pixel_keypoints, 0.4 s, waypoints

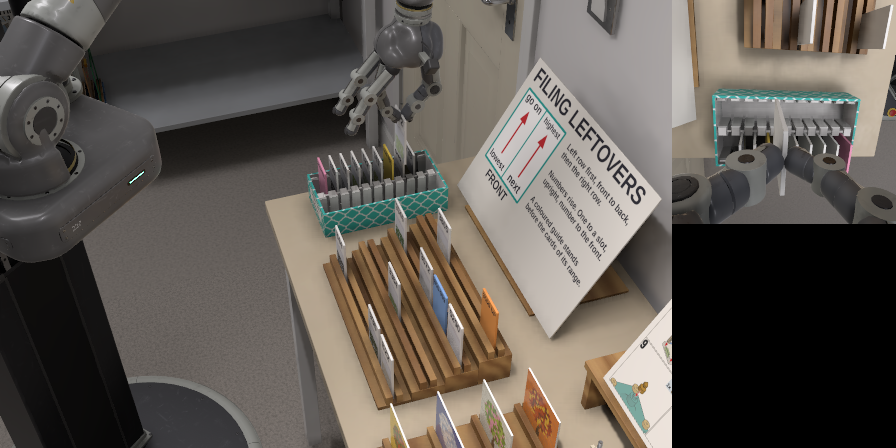R 114 -198 1587, -6 77 64, -96 13 -24, 0, tips 0 -12 176, 30 99 175, 0 10 178, -30 102 173. Base. Camera 1946, -5 -74 -67

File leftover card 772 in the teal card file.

R588213546586301545576303545t500509496i500496502m500487494r500495502 B500500500
